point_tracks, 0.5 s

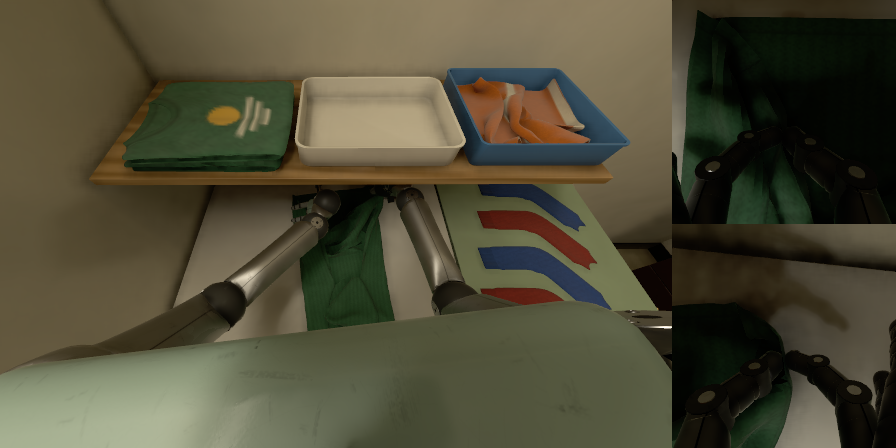R 176 -127 905, -1 1 100, 98 -18 1, 0, tips 0 -9 146, 23 85 142, 0 8 148, -23 81 144. L -68 -43 879, -18 7 98, 98 -7 19, 0, tips 0 7 146, 23 -89 139, 0 -9 148, -23 -92 138. Base. Head -6 59. Camera 1512, 0 -52 -86
0: (387.5, 184.7, 0.785)
1: (377.8, 190.7, 0.904)
2: (382.8, 189.8, 0.905)
3: (0.000, -0.009, 0.146)
4: (0.023, 0.085, 0.142)
5: (0.000, 0.008, 0.148)
6: (-0.023, 0.081, 0.144)
10: (320.8, 207.4, 0.761)
11: (319.5, 211.5, 0.880)
12: (314.3, 211.9, 0.877)
13: (0.000, 0.007, 0.146)
14: (0.023, -0.089, 0.139)
15: (0.000, -0.009, 0.148)
16: (-0.023, -0.092, 0.138)
base: (0.000, 0.000, 0.000)
head: (-0.110, 1.026)

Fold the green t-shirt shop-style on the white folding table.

0: (387.5, 184.7, 0.784)
1: (377.8, 190.7, 0.904)
2: (382.8, 189.8, 0.905)
3: (0.000, 0.025, 0.122)
4: (0.023, 0.085, 0.143)
5: (0.000, -0.040, 0.107)
10: (317.9, 197.8, 0.746)
11: (318.6, 202.4, 0.866)
12: (313.2, 202.6, 0.864)
13: (0.000, -0.028, 0.122)
14: (0.023, -0.077, 0.145)
15: (0.000, 0.040, 0.108)
16: (-0.023, -0.080, 0.144)
